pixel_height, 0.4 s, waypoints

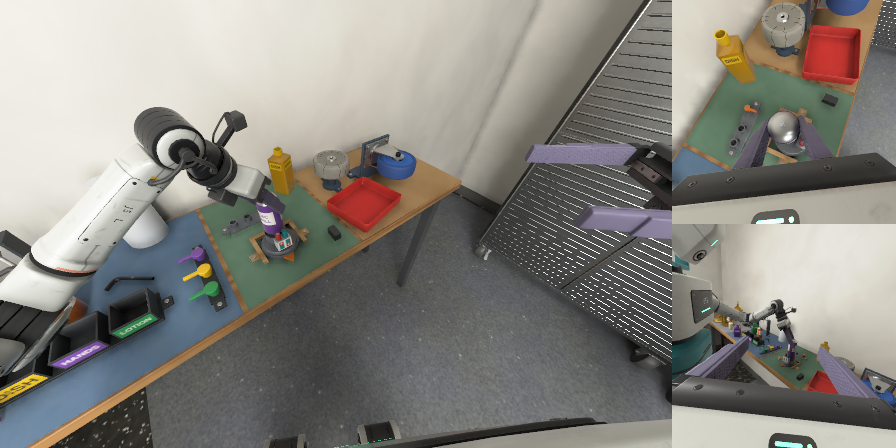R 285 163 237, -98 7 19, 19 0 98, 128. L -160 350 408, 21 85 49, 92 0 -39, 51. Camera 480, 0 71 70, 100 0 0

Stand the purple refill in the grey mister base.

R561179317500500500500 L269208117500500500489
